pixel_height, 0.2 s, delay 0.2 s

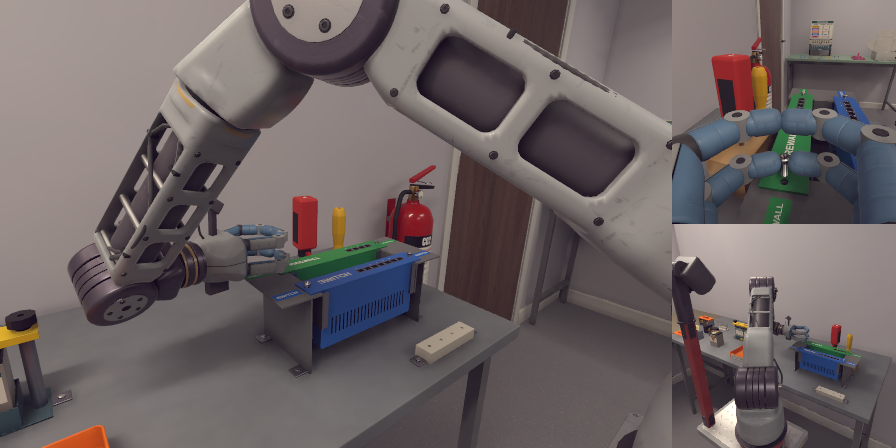R -89 197 584, 66 4 75, 76 -3 -65, 0, tips 19 -8 130, 18 5 130, -18 11 130, -18 -11 130. Base. Camera 377, 1 27 96, 100 -3 0

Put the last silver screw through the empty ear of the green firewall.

R279246171t500502499i500497499m500497498r500503498 B500500500
